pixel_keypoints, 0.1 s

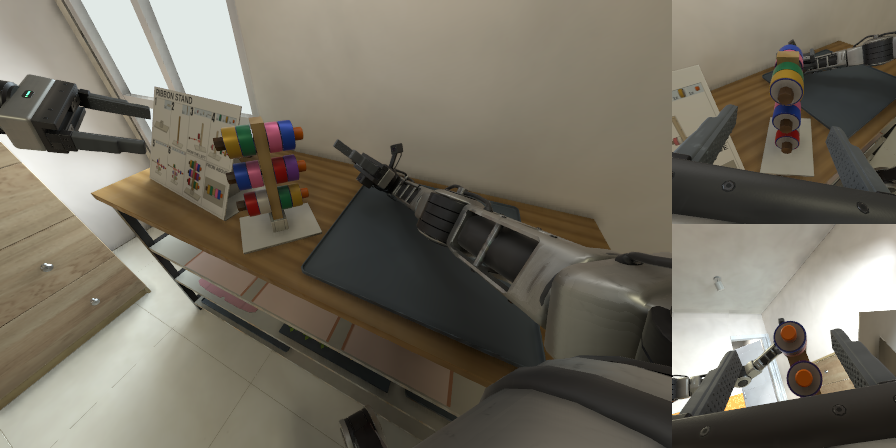R 25 -174 531, -75 -35 -57, -35 -52 78, 90. L -323 -157 366, 84 -3 54, 35 78 -51, 90. Base. Head -23 42. Camera 415, 0 -74 -67

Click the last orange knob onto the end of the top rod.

R542425499519400499501381498 L184327495 B500500500
